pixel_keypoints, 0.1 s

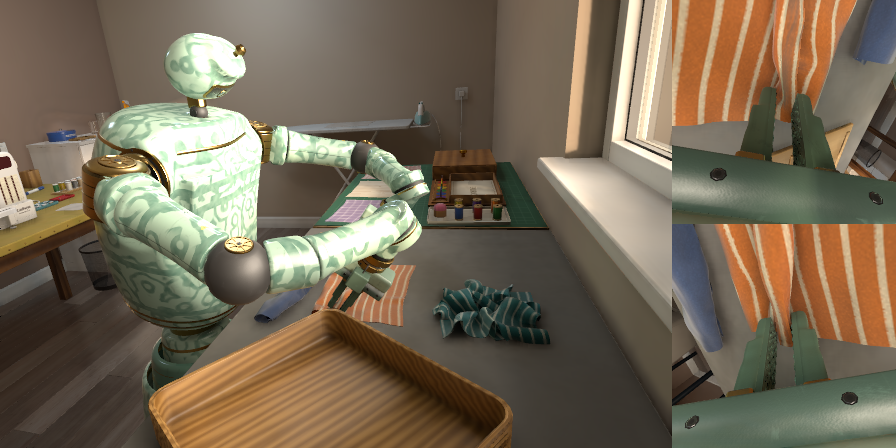R 5 158 854, -47 74 48, 83 55 -4, 14. L 62 82 1060, -50 79 36, -84 -55 3, 14. Base. Camera 454, -8 -94 -33

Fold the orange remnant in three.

R532554500494610500509624500 L551490500 B500500500
